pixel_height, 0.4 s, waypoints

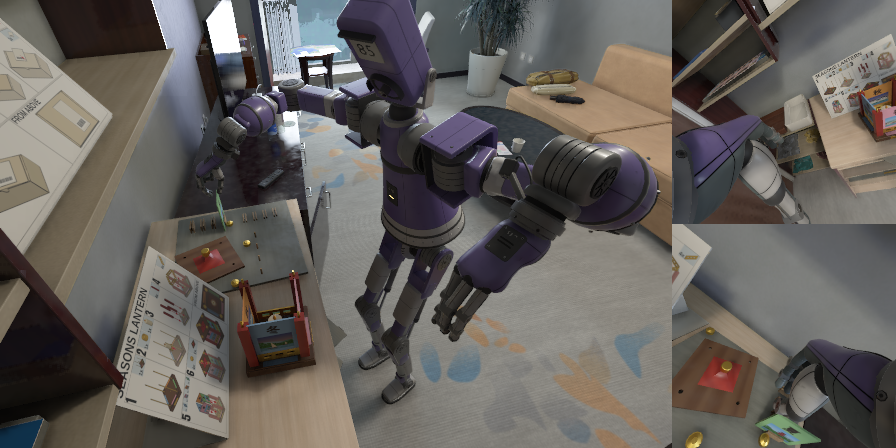R -440 670 1011, 0 100 3, -97 1 -26, 14, tips 14 32 124, 23 61 125, 6 61 125, -10 40 66. L 180 430 334, 0 100 0, 86 0 51, 96, tips 15 12 123, 21 -106 124, 4 -106 125, -13 -107 122. Base. Camera 893, -3 63 77, 100 4 0

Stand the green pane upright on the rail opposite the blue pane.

R212186189505501501499t500500500i500500500m500500500r500500500 L470301462500500500500 B500500500
